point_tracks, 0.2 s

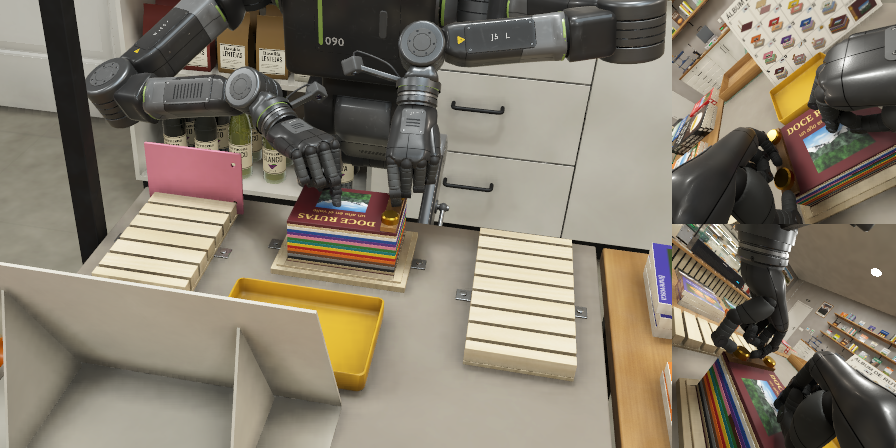R -2 -36 1256, 31 95 6, 51 -11 -85, 0, tips 21 44 80, 17 47 124, 6 44 74, -10 40 66, -22 38 59. L 93 -39 1267, -2 84 54, 15 -54 83, 19, tips 17 -23 107, 17 -71 108, 6 -43 71, -10 -41 61, -22 -40 55. Camera 1531, 2 -84 -54
0: (307.9, 121.5, 1.248)
1: (330.1, 199.7, 1.264)
2: (336.9, 197.8, 1.247)
3: (0.021, 0.044, 0.080)
4: (0.017, 0.047, 0.124)
5: (0.006, 0.044, 0.074)
6: (-0.010, 0.040, 0.066)
7: (-0.022, 0.038, 0.059)
10: (402.2, 124.5, 1.201)
11: (398.3, 190.2, 1.283)
12: (396.0, 203.6, 1.250)
13: (0.017, -0.023, 0.107)
14: (0.017, -0.071, 0.108)
15: (0.006, -0.043, 0.071)
16: (-0.010, -0.041, 0.061)
17: (-0.022, -0.040, 0.055)

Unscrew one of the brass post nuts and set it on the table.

0: (308.6, 134.9, 1.257)
1: (329.0, 212.4, 1.278)
2: (335.8, 211.3, 1.261)
4: (0.023, 0.025, 0.113)
6: (-0.010, 0.040, 0.067)
10: (402.8, 124.9, 1.201)
11: (403.9, 192.3, 1.279)
12: (390.4, 202.7, 1.252)
14: (0.017, -0.070, 0.108)
15: (0.006, -0.044, 0.074)
16: (-0.010, -0.041, 0.065)
17: (-0.021, -0.040, 0.058)
